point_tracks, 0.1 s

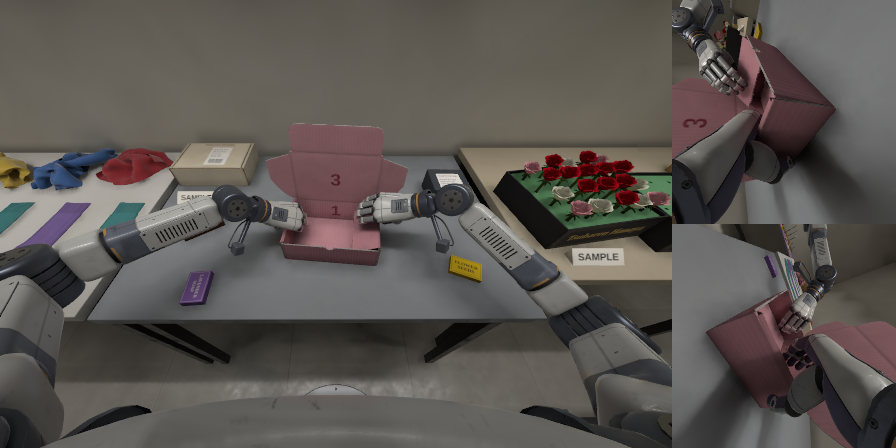R 109 -9 658, -26 18 95, -97 -5 -25, 57, tips 15 11 124, 21 85 125, 4 83 125, -13 83 122, -27 85 110. L -126 10 704, 4 17 98, -99 -9 6, 3, tips 16 -33 123, 20 -51 124, 3 -51 125, -12 -52 120, -27 -51 109. Base. Head 0 50. Camera 562, 0 -65 -76
0: (393.8, 210.0, 0.545)
1: (385.1, 220.6, 0.668)
2: (360.2, 219.2, 0.649)
3: (0.015, 0.011, 0.124)
4: (0.021, 0.085, 0.125)
5: (0.004, 0.083, 0.125)
6: (-0.013, 0.083, 0.122)
7: (-0.027, 0.085, 0.110)
10: (283.6, 218.9, 0.585)
11: (290.2, 225.9, 0.704)
12: (297.5, 226.6, 0.703)
13: (0.016, -0.033, 0.123)
14: (0.020, -0.051, 0.124)
15: (0.003, -0.051, 0.125)
16: (-0.012, -0.052, 0.120)
17: (-0.027, -0.051, 0.109)
base: (0.000, 0.000, 0.000)
head: (0.001, 0.869)

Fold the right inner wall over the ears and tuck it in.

0: (391.2, 211.5, 0.548)
1: (383.7, 223.0, 0.670)
2: (360.4, 221.4, 0.654)
3: (0.015, 0.016, 0.124)
4: (0.022, 0.085, 0.125)
5: (0.004, 0.078, 0.125)
6: (-0.013, 0.078, 0.122)
7: (-0.028, 0.082, 0.109)
10: (284.3, 220.6, 0.590)
11: (291.2, 227.5, 0.708)
12: (297.5, 228.1, 0.707)
13: (0.022, -0.072, 0.103)
14: (0.019, -0.033, 0.115)
15: (0.005, -0.041, 0.119)
16: (-0.012, -0.049, 0.119)
17: (-0.026, -0.049, 0.108)
head: (-0.002, 0.869)
